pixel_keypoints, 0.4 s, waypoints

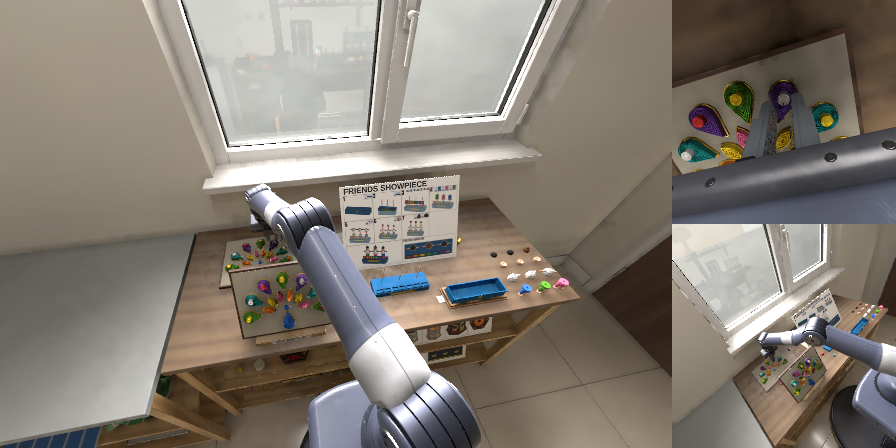R -235 48 972, -2 57 82, 99 -12 12, 18. Base. Camera 785, 0 -71 -71

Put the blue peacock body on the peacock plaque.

R423495318 B500500500
